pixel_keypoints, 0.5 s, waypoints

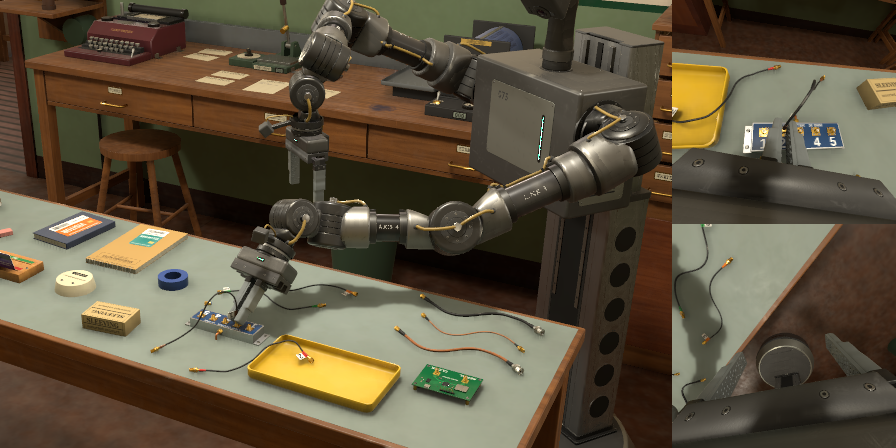R -62 -77 1923, -2 92 40, -45 -36 82, 110. L -176 165 1646, -47 84 -26, -78 -26 57, 7. Camera 849, 2 -92 -40

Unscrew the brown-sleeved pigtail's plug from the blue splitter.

R470362500483460500457429500 L437552497393630503409642497
